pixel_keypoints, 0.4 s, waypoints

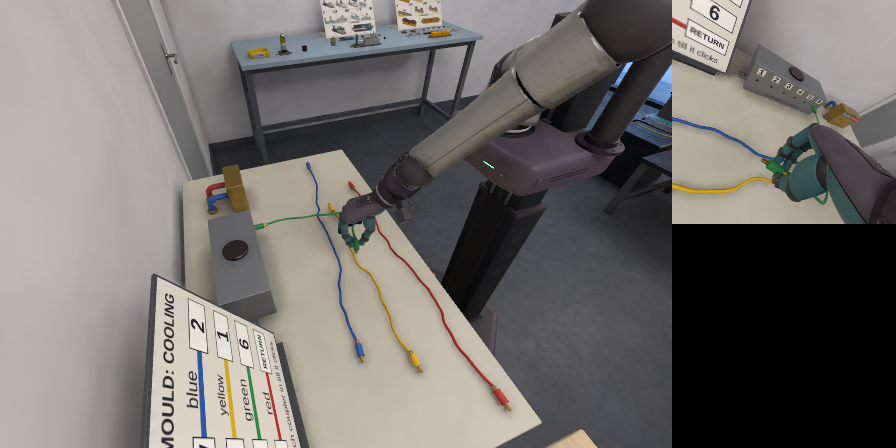R 49 41 759, 1 71 70, -100 -4 6, 8, tips 15 33 124, 24 57 126, 6 55 125, -10 43 56, -22 42 51. Base. Camera 648, -1 -71 -70

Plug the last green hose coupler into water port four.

R502458520505516513498512521t502523491i498489495m500490495r500500500l501500500 B500500500
